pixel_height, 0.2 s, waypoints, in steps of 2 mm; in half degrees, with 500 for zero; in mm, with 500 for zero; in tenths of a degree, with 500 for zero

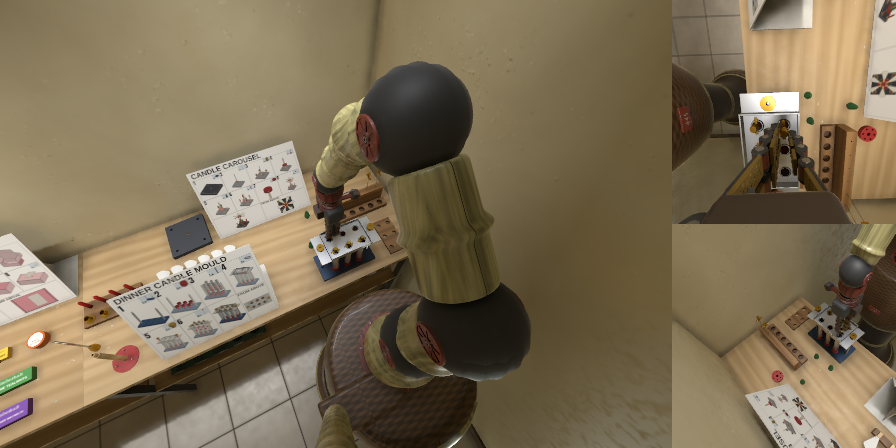R -17 807 440, 0 100 0, -44 0 90, 13. Base. Camera 1846, 0 87 50, 100 0 0

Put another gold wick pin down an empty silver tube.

R330232512501500500495
